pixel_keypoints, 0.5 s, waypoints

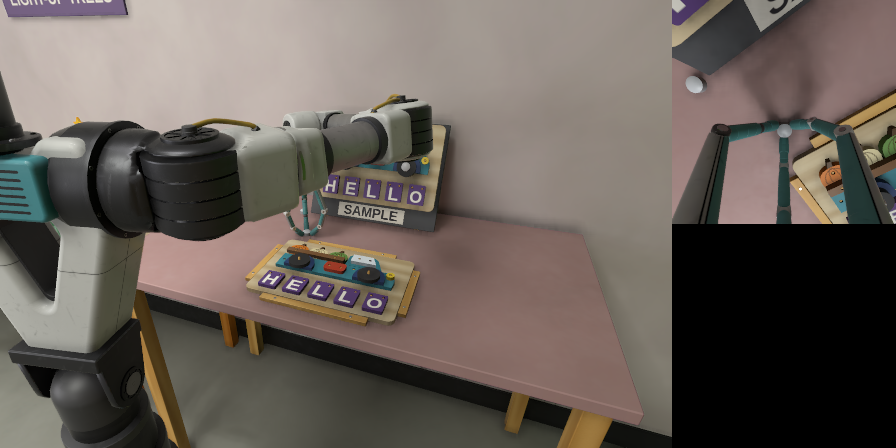R -82 19 1110, 2 89 46, 11 46 -88, 19, tips 0 -15 199, 14 8 199, -14 8 199. Base. Camera 546, -1 -88 -47

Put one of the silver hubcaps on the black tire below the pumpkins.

R465425420467487420467493430t500505499i493497498m507497498 B500500500
